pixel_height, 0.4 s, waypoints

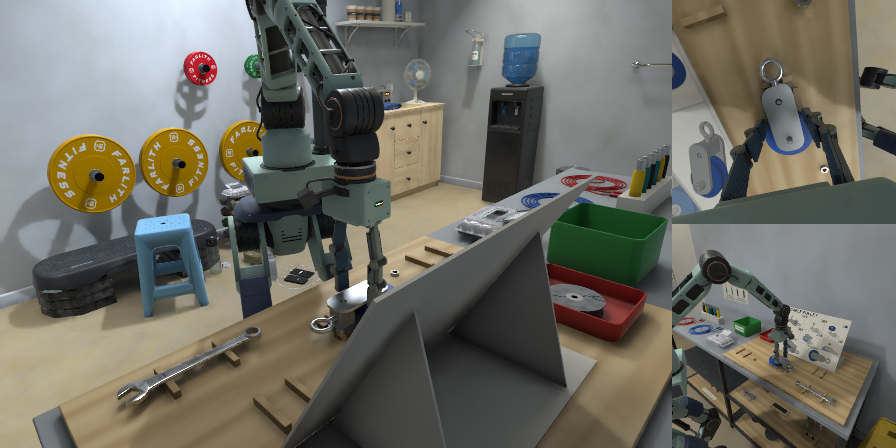R 22 348 638, 0 100 0, -68 0 73, 63. Base. Camera 424, -1 35 94, 100 4 0

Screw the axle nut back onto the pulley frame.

R356282082500500500503 B500500500
